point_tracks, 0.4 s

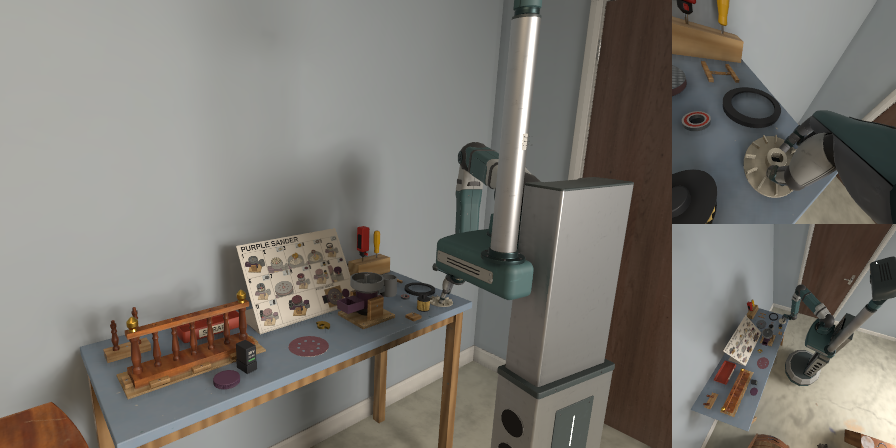R 406 285 1667, -30 90 33, 34 -22 91, 13, tips 17 30 124, 15 72 125, 7 44 69. Base. Camera 684, 0 -97 -23
0: (453.3, 270.5, 1.628)
1: (440.6, 299.1, 1.652)
2: (441.6, 295.9, 1.682)
3: (0.017, 0.030, 0.124)
4: (0.015, 0.072, 0.125)
5: (0.007, 0.044, 0.069)
base: (0.000, 0.000, 0.000)

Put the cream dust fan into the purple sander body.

0: (447.6, 269.0, 1.638)
1: (441.2, 299.2, 1.658)
2: (440.6, 297.1, 1.677)
3: (0.016, 0.036, 0.123)
4: (0.015, 0.067, 0.125)
5: (0.007, 0.044, 0.066)
